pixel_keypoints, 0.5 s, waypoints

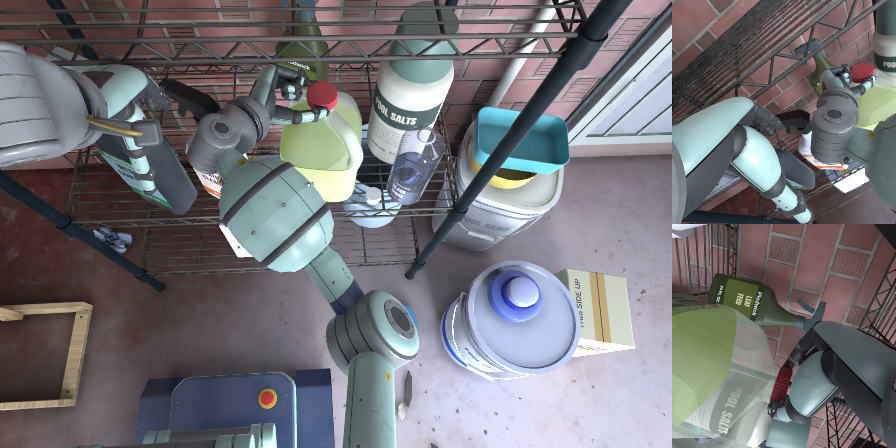R -34 -207 668, 84 -11 53, -33 -88 35, 27, tips 13 19 124, 14 77 125, 6 45 63, -10 43 55. L -218 -98 484, -4 39 92, 6 92 -38, 96, tips 15 12 123, 21 -106 124, 4 -106 125, -13 -107 122. Camera 793, 4 -39 -92

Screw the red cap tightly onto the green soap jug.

R415323487487329499471296499t500494500i500506500m500500501r500500501 L270265500
